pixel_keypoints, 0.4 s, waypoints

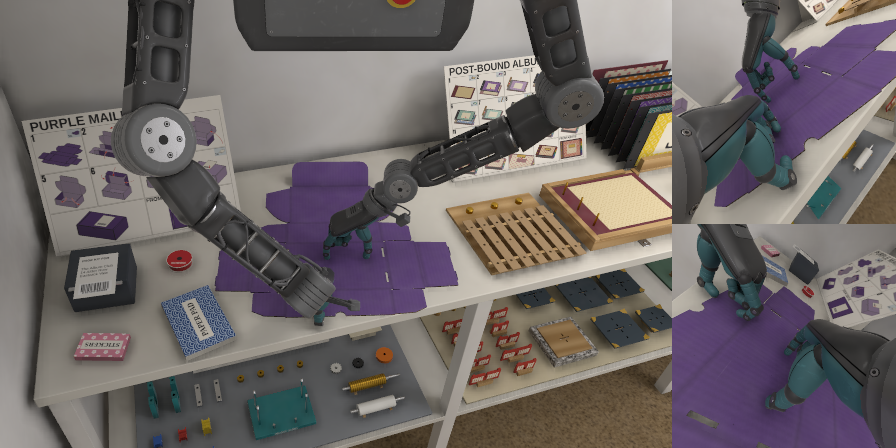R 22 69 1271, -4 75 66, -100 2 -7, 50, tips 15 1 124, 15 89 126, 6 44 74, -10 40 67. L -27 172 1176, -2 68 73, -9 73 -68, 27, tips 15 -18 106, 16 -77 107, 6 -44 74, -10 -41 66. Base. Camera 908, 3 -75 -66

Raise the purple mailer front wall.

R513490507523548507496549507t500504501i500503499m500500499r500500500 L485569502484638501486606504t503502501m500500500r500500500 B500500500
